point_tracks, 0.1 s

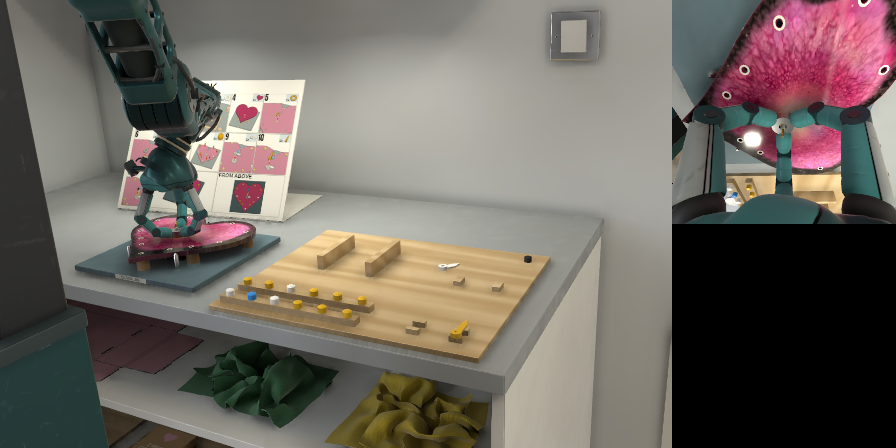R -282 21 1296, 8 95 31, 87 -22 44, 19, tips 0 -18 136, 14 8 136, -15 9 136. Base. Camera 1314, -7 -95 -32
0: (167.3, 169.6, 1.259)
1: (167.0, 237.0, 1.288)
2: (187.8, 232.2, 1.305)
3: (0.000, -0.018, 0.136)
4: (0.014, 0.008, 0.136)
5: (-0.015, 0.009, 0.136)
base: (0.000, 0.000, 0.000)

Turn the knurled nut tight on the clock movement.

0: (167.6, 169.2, 1.258)
1: (170.4, 234.6, 1.296)
2: (183.7, 233.6, 1.296)
3: (0.000, -0.011, 0.131)
4: (0.005, 0.003, 0.129)
5: (-0.004, 0.002, 0.128)
